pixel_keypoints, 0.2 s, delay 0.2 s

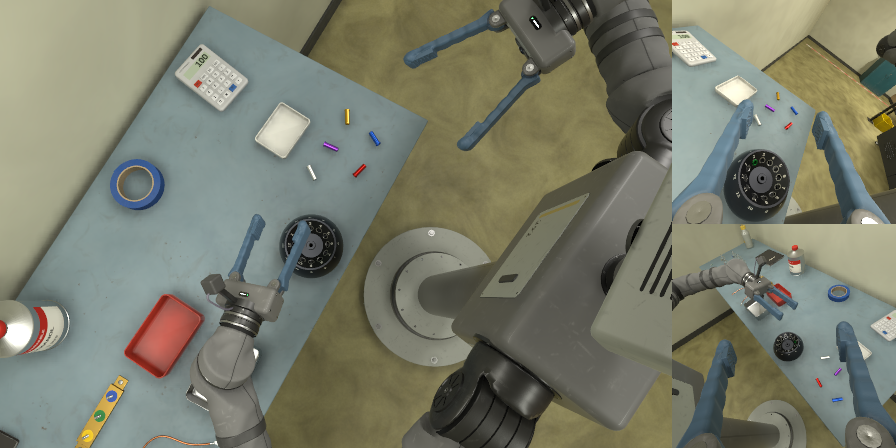R 140 -167 621, -75 51 43, -47 -86 18, 124. L -100 8 818, 29 -84 46, 92 13 -36, 76. Camera 1021, 0 -16 -99

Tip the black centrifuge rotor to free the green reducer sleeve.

R684225500630380500575251500 L439548527475474564439483556
